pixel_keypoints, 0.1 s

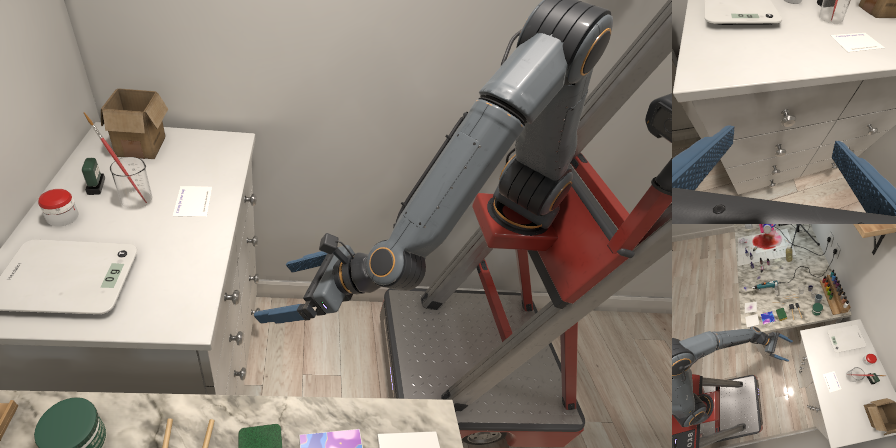R -114 132 862, -77 23 59, 35 -61 71, 128. Camera 832, 10 -73 -68

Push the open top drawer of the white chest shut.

done
